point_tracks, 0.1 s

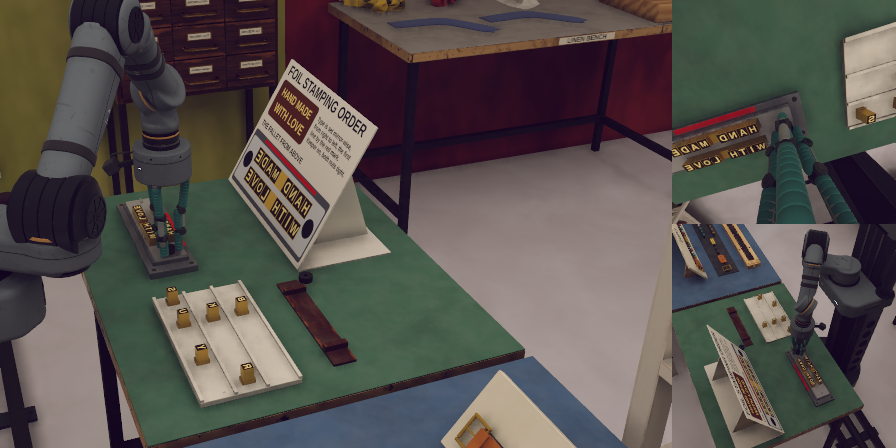R -308 37 1665, -3 89 46, 76 32 -56, 23. Base. Camera 853, 2 -88 -47
0: (163.1, 184.0, 1.610)
1: (159.2, 239.5, 1.678)
2: (174.8, 247.3, 1.653)
base: (0.000, 0.000, 0.000)

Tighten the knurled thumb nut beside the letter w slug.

0: (162.9, 184.3, 1.609)
1: (165.2, 239.2, 1.679)
2: (169.0, 248.3, 1.649)
